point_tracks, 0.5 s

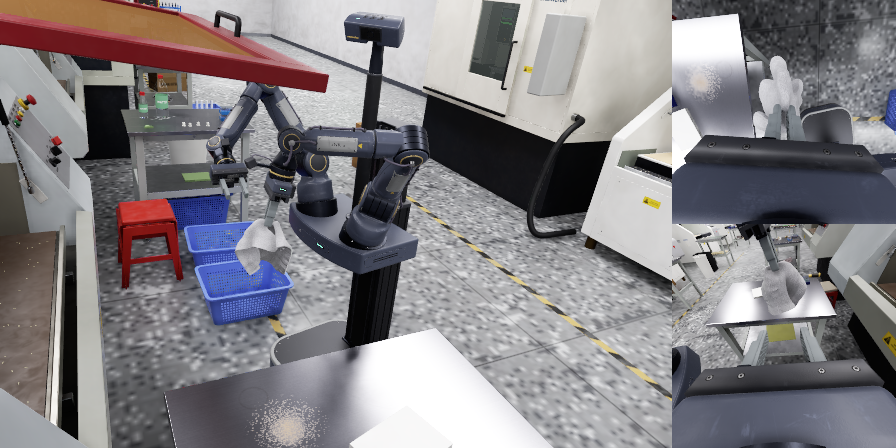R -302 -91 1518, 38 70 -60, -90 11 -43, 46. L -180 -8 1322, -30 92 27, -30 -36 89, 7. Camera 1686, 9 -90 -43
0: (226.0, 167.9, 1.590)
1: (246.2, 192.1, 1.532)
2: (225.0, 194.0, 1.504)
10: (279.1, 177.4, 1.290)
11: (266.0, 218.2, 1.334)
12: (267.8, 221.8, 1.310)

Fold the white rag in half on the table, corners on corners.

0: (226.1, 167.8, 1.590)
1: (246.3, 192.1, 1.532)
2: (225.1, 194.0, 1.504)
10: (278.9, 177.7, 1.290)
11: (266.0, 218.6, 1.333)
12: (267.6, 221.9, 1.311)
